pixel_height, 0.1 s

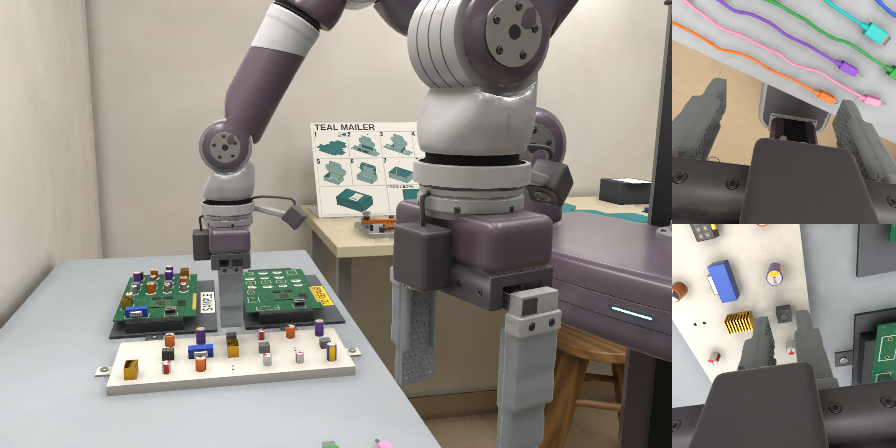R -139 280 808, 0 100 0, -20 0 98, 22. L 83 187 385, 0 100 0, -48 0 88, 94. Base. Camera 319, 0 19 98, 100 0 0

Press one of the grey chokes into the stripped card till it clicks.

R230321028500500500500 L460392132500500500500 B500500500
